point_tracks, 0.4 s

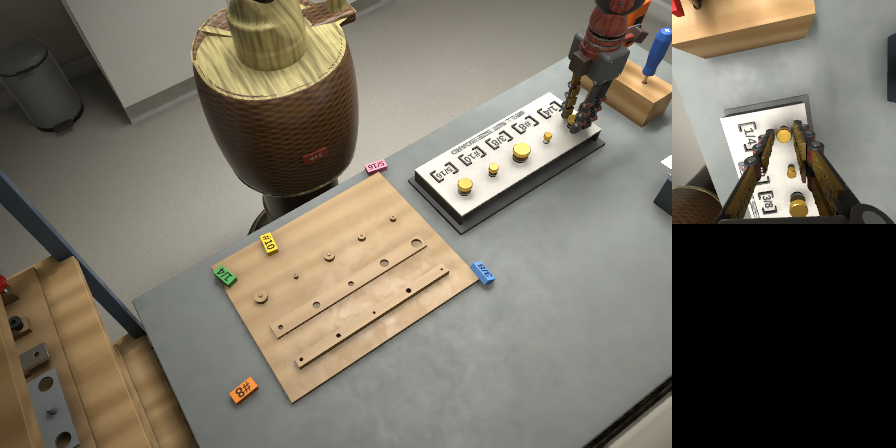R 488 -221 1103, 9 58 81, 41 72 -56, 30. Base. Camera 891, -9 -57 -81
0: (592.0, 66.9, 1.005)
1: (566.3, 107.1, 1.117)
2: (582.6, 122.2, 1.089)
base: (0.000, 0.000, 0.000)

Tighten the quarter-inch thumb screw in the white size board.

0: (592.3, 66.8, 1.005)
1: (561.6, 113.3, 1.108)
2: (587.8, 115.5, 1.098)
